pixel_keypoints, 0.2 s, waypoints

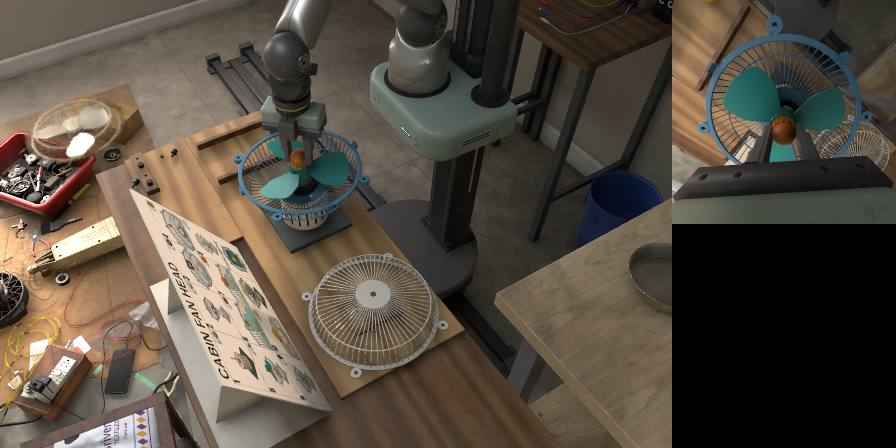R -73 -133 1153, 4 66 75, 96 17 -20, 32. Base. Camera 1797, -4 -65 -76

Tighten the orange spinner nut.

R456323500452394499472399501 B500500499
